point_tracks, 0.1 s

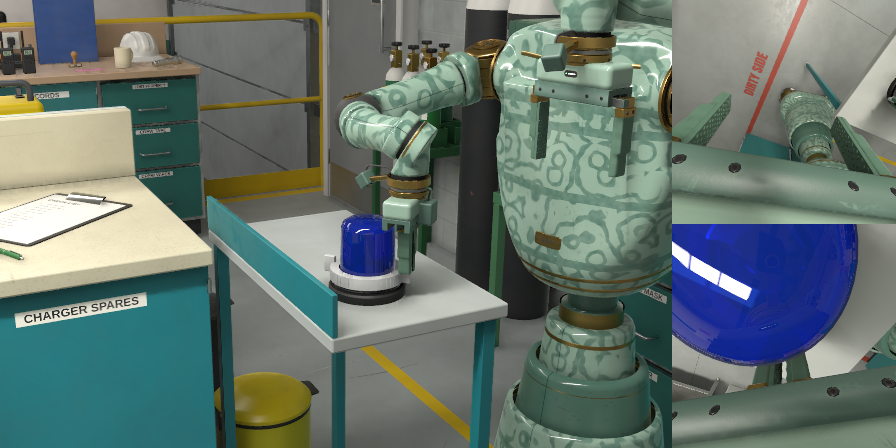R 116 67 1442, 0 95 31, 41 -28 87, 6. L 302 -84 1104, 0 95 30, -61 -24 76, 110. Base. Camera 1435, 0 -95 -30
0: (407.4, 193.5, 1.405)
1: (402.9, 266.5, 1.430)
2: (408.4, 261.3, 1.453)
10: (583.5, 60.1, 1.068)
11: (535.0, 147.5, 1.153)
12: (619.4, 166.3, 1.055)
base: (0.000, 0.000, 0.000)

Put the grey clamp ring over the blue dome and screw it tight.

0: (394.6, 199.1, 1.381)
1: (388.6, 272.1, 1.411)
2: (398.0, 269.5, 1.422)
10: (583.1, 60.1, 1.068)
11: (534.7, 147.6, 1.153)
12: (619.0, 166.4, 1.055)
